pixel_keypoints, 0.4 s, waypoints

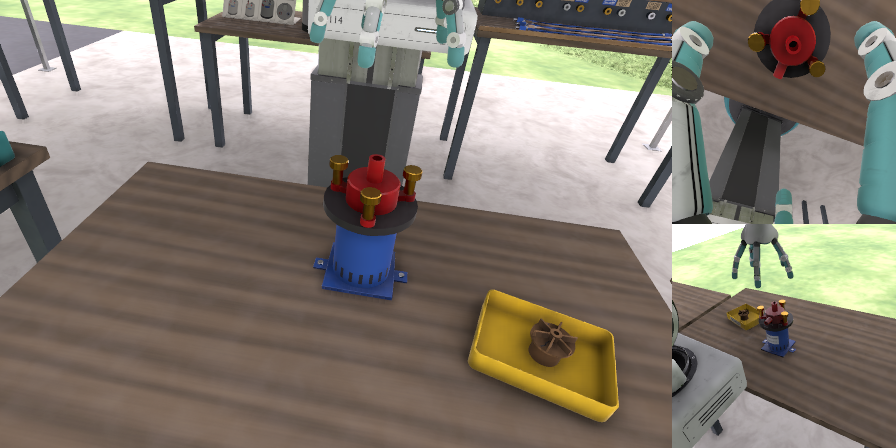R 67 -230 516, -7 79 60, -76 -43 48, 158, tips 0 -90 146, 86 -28 146, 53 73 147, -53 73 147, -86 -28 146. Base. Camera 475, 7 -79 -60

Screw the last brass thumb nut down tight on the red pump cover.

done
